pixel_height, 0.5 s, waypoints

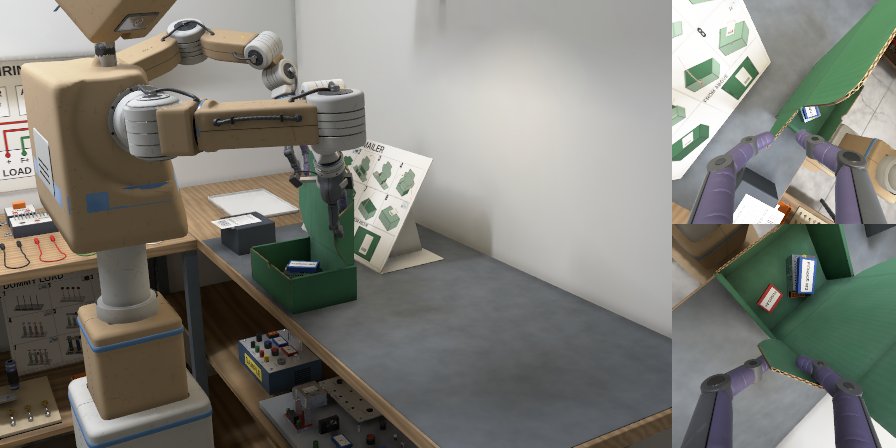R 0 475 1482, 13 91 39, 18 -41 90, 25, tips 0 -21 146, 0 21 147. L -92 417 1748, 21 93 -31, -39 -21 -90, 24, tips 0 21 146, 0 -20 146. Base. Camera 659, -1 30 95, 100 2 0

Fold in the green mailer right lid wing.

R352225184496437489498t500501500i500499500 L301168242500500500501t500500500i500500500 B500500500
